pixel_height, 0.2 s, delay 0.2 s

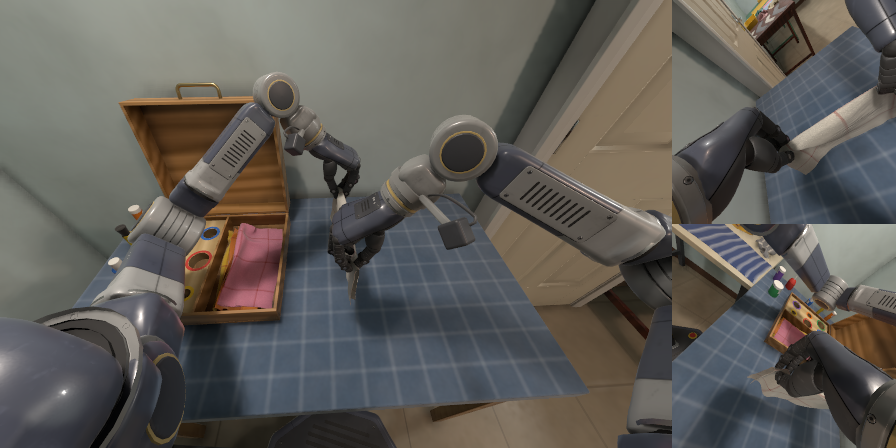R 32 344 238, 0 100 0, -100 0 -2, 0, tips 16 43 123, 22 56 125, 4 55 124, -13 51 122, -28 53 109. L 13 346 433, 0 100 0, -99 0 -11, 0, tips 15 -37 125, 21 -51 126, 4 -49 127, -13 -47 122, -28 -90 109. Base. Head 14 46. Camera 533, 0 72 69, 100 0 0

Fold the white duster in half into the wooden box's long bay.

R331260189500500501500t501508497i499492497m500499499r500500500l500500500 L324190187500499500500t501482494i499509496m501507497r500499500l500500500 B500500500
